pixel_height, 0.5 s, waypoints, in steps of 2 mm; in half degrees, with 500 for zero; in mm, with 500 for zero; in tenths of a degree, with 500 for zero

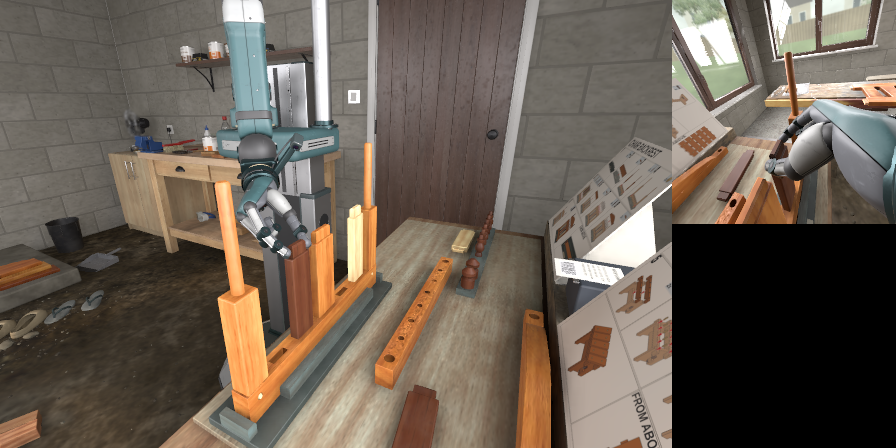R -69 195 443, 65 62 -44, -52 -7 -85, 21, tips 15 21 124, 15 68 125, 7 45 63. Base. Camera 1199, -1 34 94, 100 2 0

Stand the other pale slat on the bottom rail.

R291244502500500500506t500497500i500508500m499499510 B500500500
